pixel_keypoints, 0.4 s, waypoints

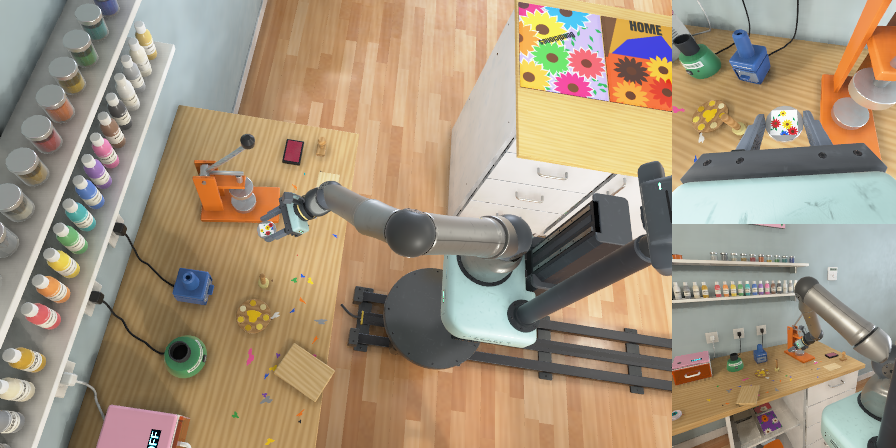R -194 12 1413, -81 40 43, -24 -90 37, 54. Base. Camera 2221, 8 -40 -91

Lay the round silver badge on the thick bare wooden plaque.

R468542458443596455432566450
